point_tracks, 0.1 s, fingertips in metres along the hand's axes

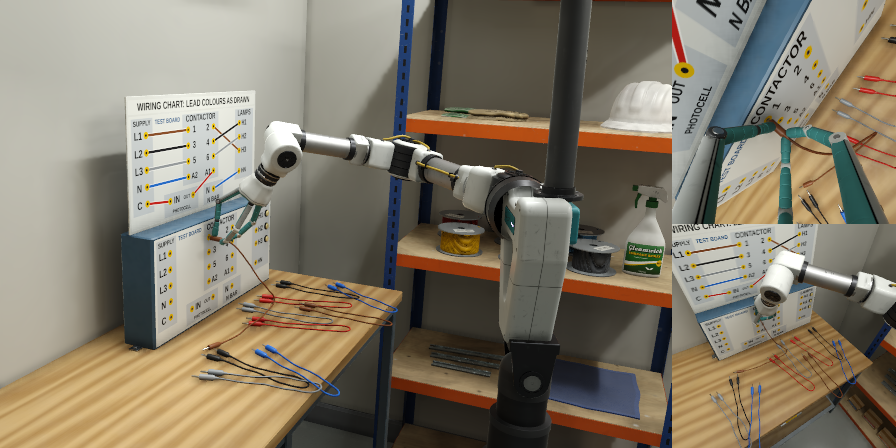R -292 38 1678, -57 73 38, 75 65 -13, 13, tips 0 -21 200, 5 7 198, -6 7 198. Base. Camera 1525, 5 -97 -24
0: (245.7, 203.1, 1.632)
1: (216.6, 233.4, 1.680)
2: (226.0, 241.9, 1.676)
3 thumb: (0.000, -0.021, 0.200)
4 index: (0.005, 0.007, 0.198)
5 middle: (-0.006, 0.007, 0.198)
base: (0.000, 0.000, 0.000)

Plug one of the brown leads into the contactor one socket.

0: (241.2, 202.9, 1.638)
1: (212.6, 233.4, 1.685)
2: (221.4, 241.3, 1.681)
3 thumb: (0.000, -0.022, 0.200)
4 index: (-0.009, -0.008, 0.190)
5 middle: (0.006, -0.006, 0.192)
